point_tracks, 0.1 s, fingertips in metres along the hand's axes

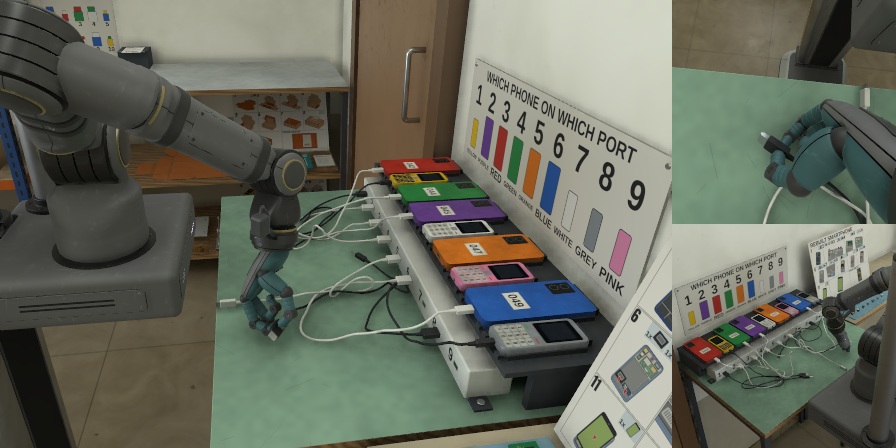R -73 146 744, 48 87 -13, -74 47 48, 0, tips 16 30 91, 16 46 92, 6 37 53. Base. Camera 502, 1 -89 -46
0: (240.9, 253.0, 0.759)
1: (286.1, 327.6, 0.739)
2: (275.9, 333.2, 0.748)
3 thumb: (0.016, 0.030, 0.091)
4 index: (0.016, 0.046, 0.092)
5 middle: (0.006, 0.037, 0.053)
base: (0.000, 0.000, 0.000)

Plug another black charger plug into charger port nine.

0: (241.3, 260.5, 0.748)
1: (295.1, 330.9, 0.732)
2: (284.6, 337.8, 0.740)
3 thumb: (0.018, 0.041, 0.085)
4 index: (0.018, 0.036, 0.086)
